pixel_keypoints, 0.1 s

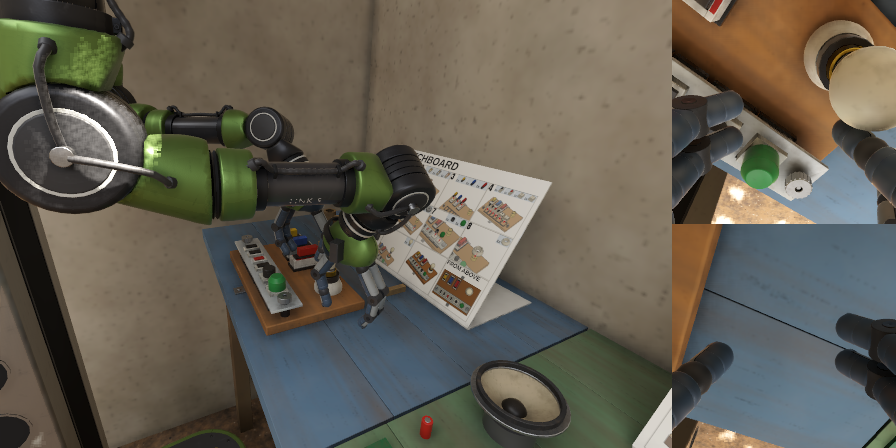R 17 137 572, -4 93 37, 83 23 -50, 60, tips 0 -39 145, 12 38 147, -12 38 147. L -66 51 684, -3 93 36, 87 20 -45, 52, tips 0 37 146, 12 -32 146, -12 -32 146. Base. Camera 1226, 3 -93 -36

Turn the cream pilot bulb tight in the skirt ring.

R512523501488609502531635498t500500500i500500500m500500500 L468444548481533549456522542t500494500i500500500m500501500 B500500500
